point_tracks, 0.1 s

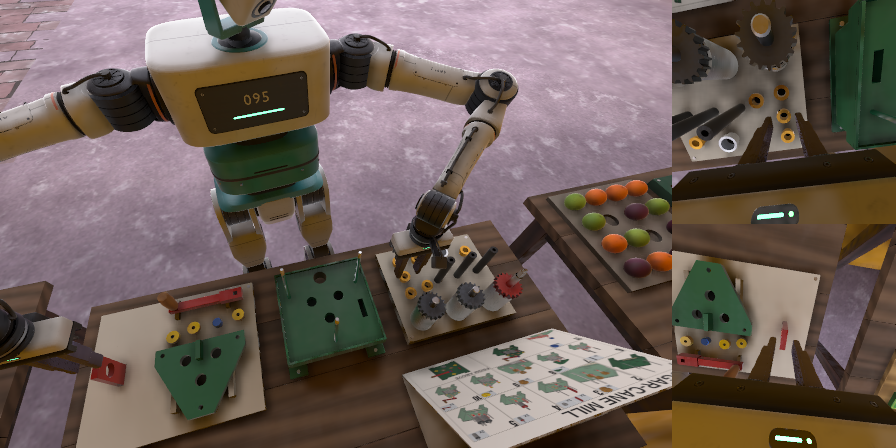R -491 272 583, -1 59 81, -97 20 -16, 30. L 189 122 788, -2 59 81, -97 19 -16, 42. Base. Camera 760, 2 -59 -81
0: (34.1, 346.9, 0.486)
1: (97.4, 358.9, 0.587)
2: (69.2, 365.9, 0.579)
10: (417.5, 245.3, 0.690)
11: (395.5, 271.8, 0.783)
12: (417.5, 266.6, 0.793)
base: (0.000, 0.000, 0.000)

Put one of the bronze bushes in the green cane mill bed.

0: (34.2, 346.8, 0.486)
1: (97.4, 358.9, 0.587)
2: (69.2, 365.8, 0.579)
10: (416.8, 246.8, 0.696)
11: (395.0, 273.0, 0.788)
12: (416.8, 267.8, 0.798)
